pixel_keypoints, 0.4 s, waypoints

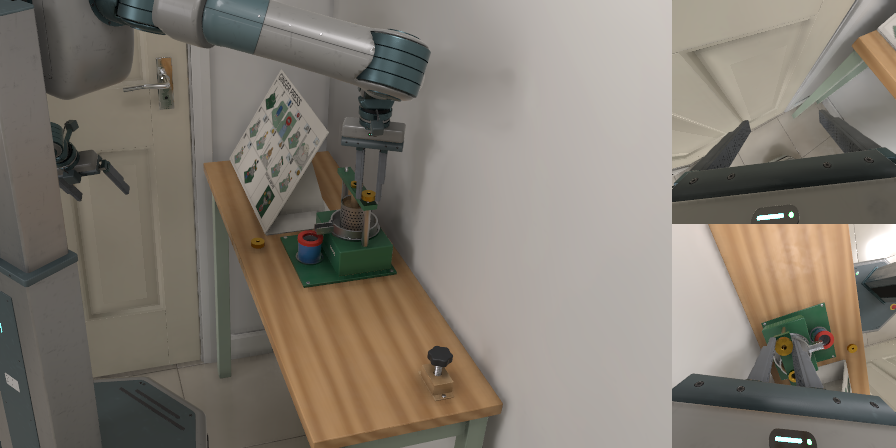R 72 -67 1758, -5 85 52, -99 -12 10, 31. L -624 -85 2144, 25 45 86, 97 -12 -22, 128. Base. Camera 1059, 5 -85 -52

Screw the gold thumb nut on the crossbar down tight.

R536379500535460492527447508 L243417500 B500500500
